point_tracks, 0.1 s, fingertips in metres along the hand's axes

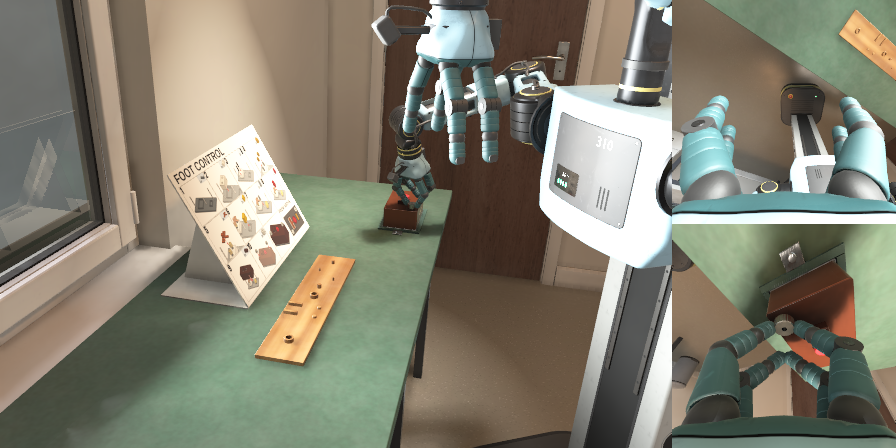R 208 -66 1529, 19 79 59, -76 -26 60, 16, tips 18 -15 130, 19 17 130, -19 7 127, -19 -5 127. L 124 -100 662, -2 92 39, -26 -38 89, 112, tips 19 66 131, 19 -66 131, -19 -66 131, -19 66 131. Base. Camera 617, 2 -92 -39
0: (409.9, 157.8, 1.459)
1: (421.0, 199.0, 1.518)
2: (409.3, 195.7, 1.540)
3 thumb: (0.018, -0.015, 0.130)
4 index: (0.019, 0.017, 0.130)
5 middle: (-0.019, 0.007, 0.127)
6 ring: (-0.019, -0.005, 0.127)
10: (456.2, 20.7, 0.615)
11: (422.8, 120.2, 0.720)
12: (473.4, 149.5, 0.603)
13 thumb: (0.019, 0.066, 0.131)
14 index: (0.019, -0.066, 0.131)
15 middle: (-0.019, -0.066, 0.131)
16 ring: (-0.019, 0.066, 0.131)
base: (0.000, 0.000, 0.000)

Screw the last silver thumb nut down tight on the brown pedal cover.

0: (406.6, 156.7, 1.468)
1: (418.8, 199.8, 1.512)
2: (415.7, 197.0, 1.531)
3 thumb: (0.018, -0.005, 0.127)
4 index: (0.019, 0.001, 0.124)
5 middle: (-0.019, 0.002, 0.125)
6 ring: (-0.019, 0.000, 0.125)
10: (456.0, 20.9, 0.615)
11: (422.8, 120.4, 0.720)
12: (473.3, 149.6, 0.603)
